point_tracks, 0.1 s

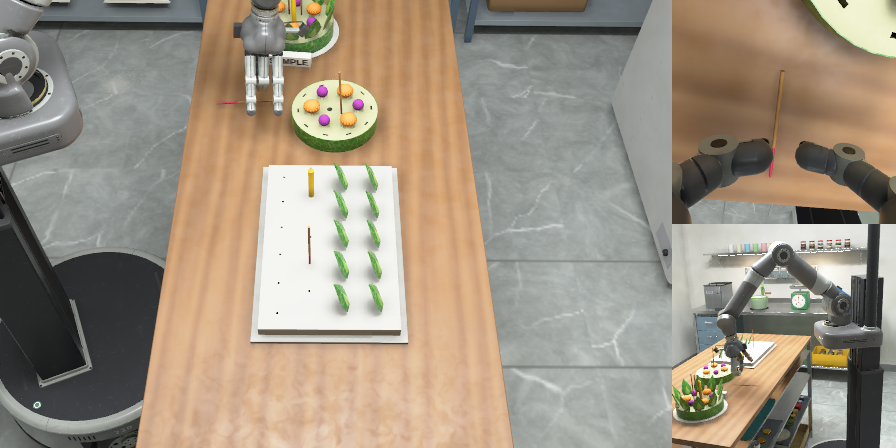R -180 -336 1782, -14 67 73, 16 74 -65, 16, tips 0 -20 157, 30 123 159, 0 19 160, -30 122 159. Base. Camera 1293, 1 -60 -80
0: (261.5, 35.9, 1.694)
1: (257.4, 74.7, 1.794)
2: (258.9, 84.1, 1.771)
3: (0.000, -0.020, 0.157)
4: (0.030, 0.123, 0.159)
5: (0.000, 0.019, 0.160)
6: (-0.030, 0.122, 0.159)
base: (0.000, 0.000, 0.000)

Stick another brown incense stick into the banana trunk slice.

0: (263.0, 38.3, 1.697)
1: (259.0, 76.4, 1.798)
2: (259.6, 86.0, 1.774)
3: (0.000, -0.021, 0.157)
4: (0.030, 0.125, 0.156)
6: (-0.030, 0.125, 0.157)
